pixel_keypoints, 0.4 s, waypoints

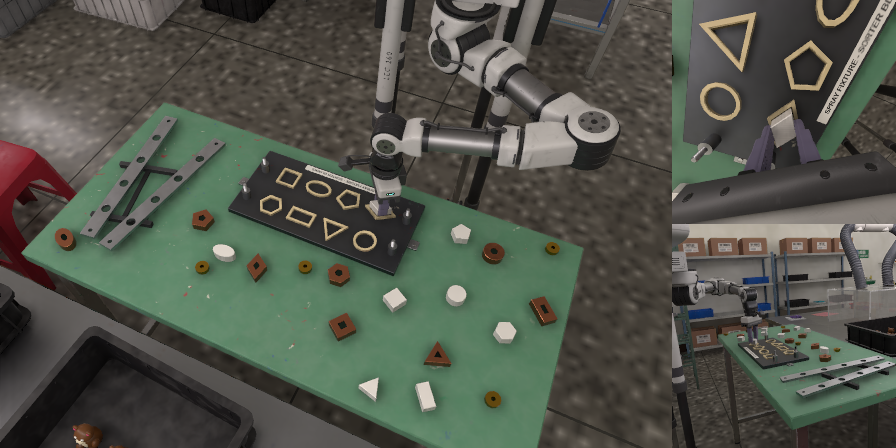R 104 -46 1234, 0 58 81, -16 -80 57, 29. Base. Camera 1023, 0 -58 -81

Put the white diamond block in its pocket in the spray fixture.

R548421506544477512543467499 B500500500
